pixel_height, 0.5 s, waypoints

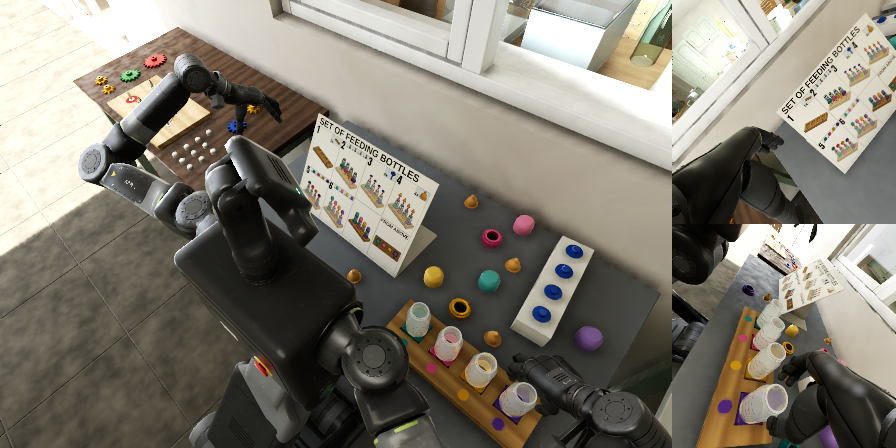R 291 827 176, 0 100 1, -39 0 92, 50, tips 15 13 124, 24 79 126, 6 78 125, -10 41 60, -22 41 54. L -279 680 839, 1 100 0, -88 0 -47, 96, tips 15 12 123, 21 -106 124, 4 -106 125, -13 -107 122, -28 -104 102. Base. Camera 974, -8 81 58, 100 10 0

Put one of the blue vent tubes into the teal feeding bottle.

R548339167500522501499t500501500i500501500m500501500r500499505l502498505 L258125293500499499500 B500500500
